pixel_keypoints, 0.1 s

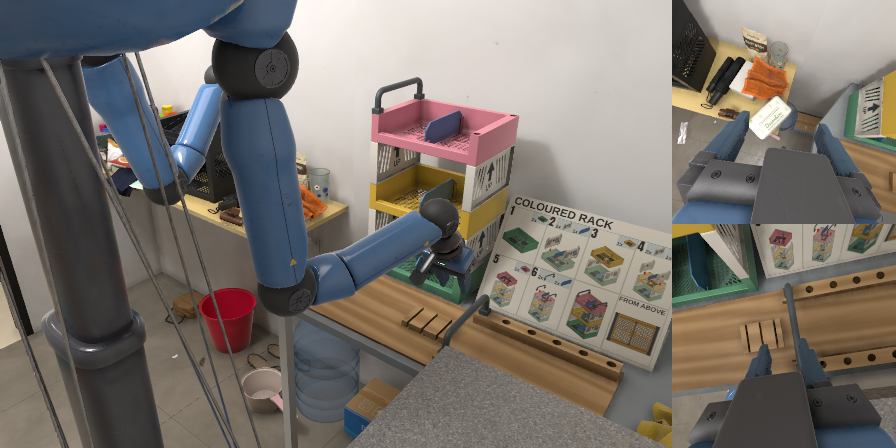R 258 128 1177, 30 62 72, 78 28 -56, 40. L -214 -266 1545, 35 44 83, 84 24 -48, 94. Base. Camera 1624, 0 -89 -45

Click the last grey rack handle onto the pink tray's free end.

R611568496607607496632623496 L404320500 B500500500
